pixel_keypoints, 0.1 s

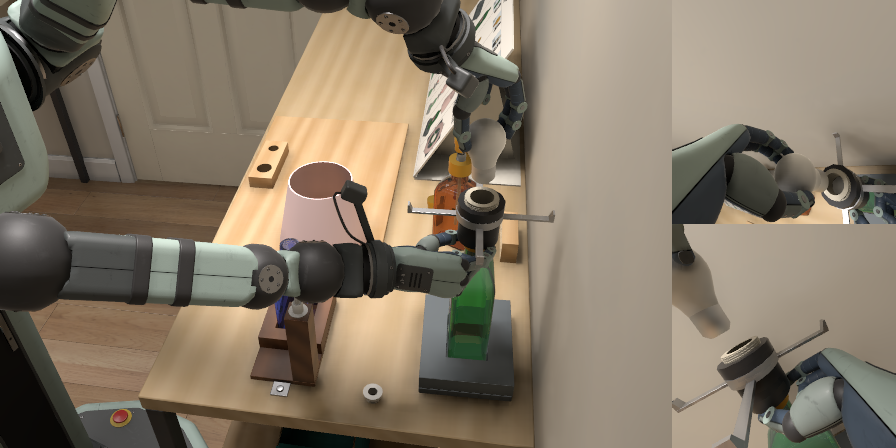R 164 22 831, 67 -33 67, 74 41 -54, 14, tips 13 21 104, 13 58 105, 6 38 52, -8 37 47. L 159 -96 746, 6 77 64, -86 37 -36, 38, tips 13 -14 104, 20 -65 105, 5 -64 105, -8 -36 47. Base. Camera 1545, -5 -77 -64

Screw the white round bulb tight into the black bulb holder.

R577585500628522496643532505t505539479i508461477m500500500r500500500 L658225500633391503664371497t501486498i499507499m500506499r500500500 B500500500
